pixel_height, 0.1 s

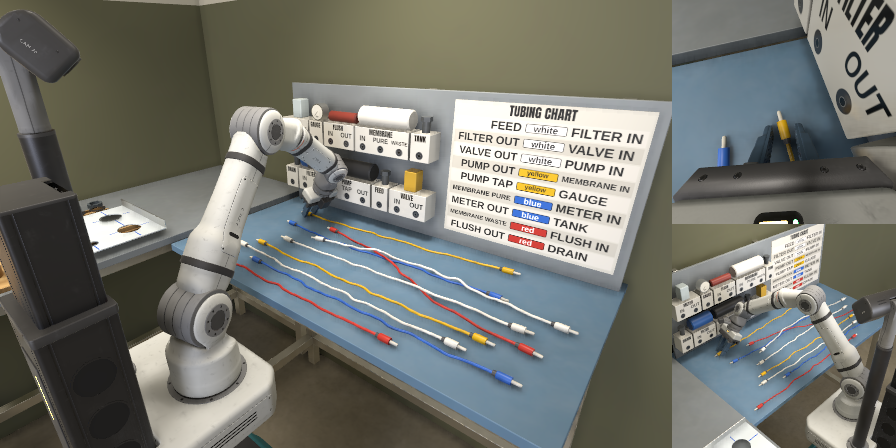R -102 515 1283, -39 80 46, 76 0 64, 30. Camera 531, -1 40 92, 100 2 0

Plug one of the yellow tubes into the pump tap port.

R309211016500500500470
